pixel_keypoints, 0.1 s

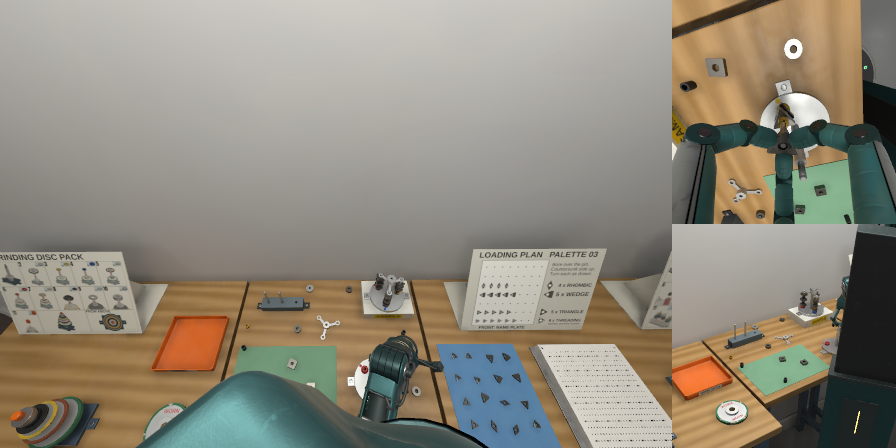R 155 408 697, 0 70 72, -71 50 -49, 15, tips 0 -16 136, 13 8 136, -14 8 136. Base. Head 50 46. Camera 1729, 0 -69 -72

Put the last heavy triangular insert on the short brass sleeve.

R561698518556713510551721521t500504498i495495496m506497497 B500500500 E500500
